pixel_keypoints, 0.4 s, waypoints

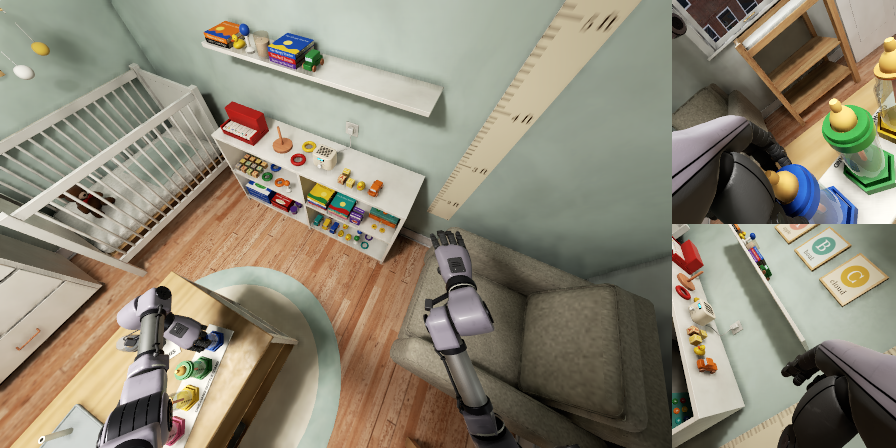R 315 92 677, 30 -3 96, -19 -98 3, 96, tips 15 -12 123, 26 105 124, 5 106 125, -16 106 122, -40 102 103. L -481 402 782, 0 48 88, -87 -43 23, 48, tips 15 -15 124, 23 -79 125, 5 -77 125, -11 -41 62, -27 -38 57. Base. Camera 1800, 0 -49 -87

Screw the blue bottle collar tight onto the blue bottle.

R610555499606573498599516500 L341669499358663499366679499t501467492i499519497m500516496r500499495l500500498 B500500500
